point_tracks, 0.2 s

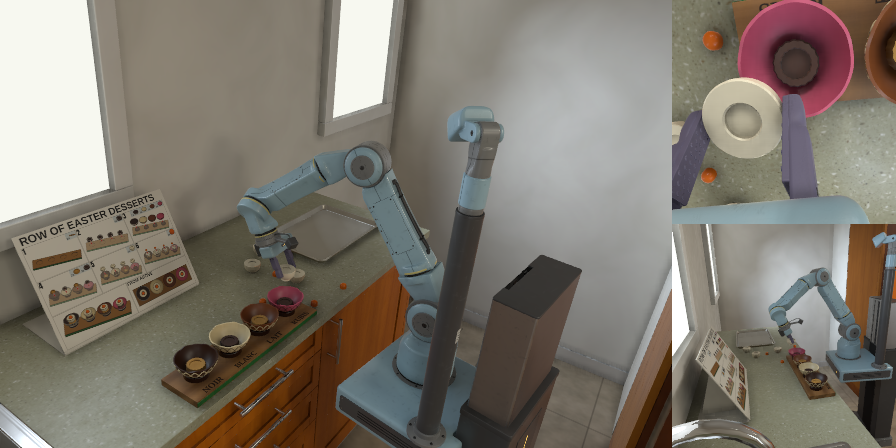R -150 132 1443, 30 93 22, -48 35 -80, 51. Base. Camera 884, 7 -90 -43
0: (264.6, 230.9, 1.416)
1: (286.6, 266.4, 1.471)
2: (271.8, 277.5, 1.414)
base: (0.000, 0.000, 0.000)

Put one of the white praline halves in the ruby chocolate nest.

0: (264.1, 239.2, 1.400)
1: (286.1, 275.1, 1.453)
2: (271.8, 286.1, 1.400)
